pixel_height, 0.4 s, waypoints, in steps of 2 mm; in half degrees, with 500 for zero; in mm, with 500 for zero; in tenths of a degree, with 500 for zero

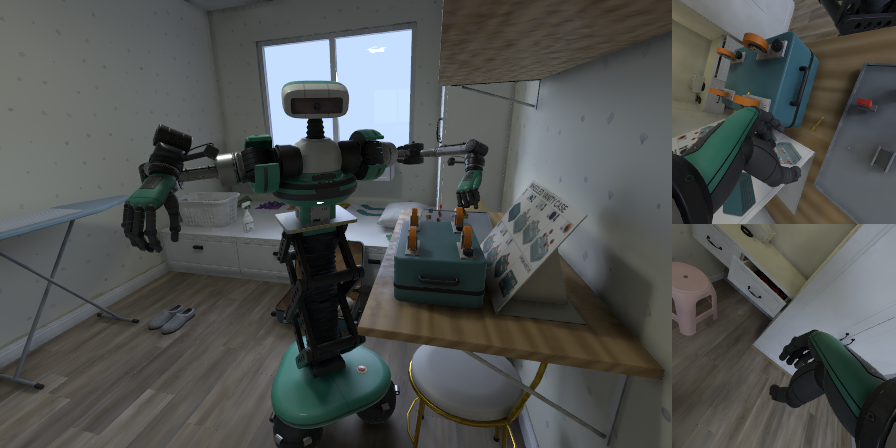R -362 219 622, 1 100 0, -19 0 -98, 42, tips 15 18 125, 21 75 125, 4 76 125, -12 76 122, -28 78 109. L 471 322 1120, 29 96 -6, 75 -19 64, 41, tips 15 -10 124, 15 -88 125, 6 -44 74, -10 -40 66, -21 -39 60. Base. Camera 1336, -1 30 95, 100 4 0

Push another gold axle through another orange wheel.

R164240558500500500501t500500499i500500500m500500500r500500500l500500500 L464225478502481524477t500487500i500516500m500500500r500500501l500500500 B500500500
